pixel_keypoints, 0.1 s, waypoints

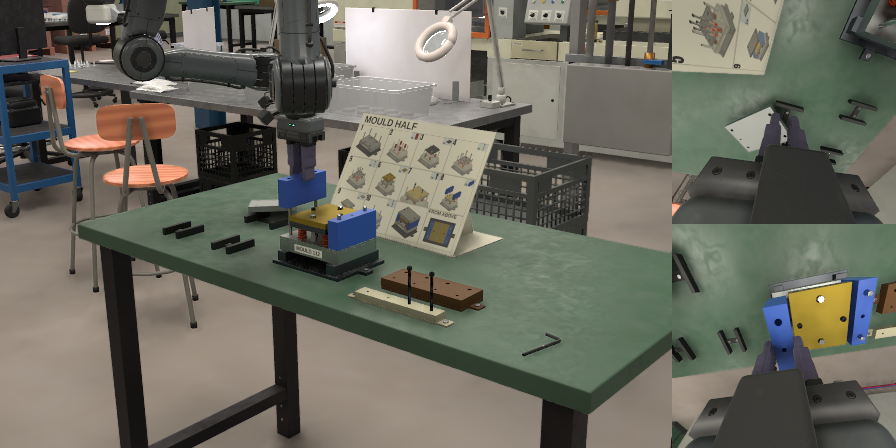R -72 -109 1878, 2 96 29, 74 18 -65, 28. L -90 -156 2102, 2 96 29, -60 24 -76, 14. Base. Camera 622, -2 -96 -29

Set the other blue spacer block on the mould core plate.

R464341500460421499471425502 L460327500457403500466399500 B500500500
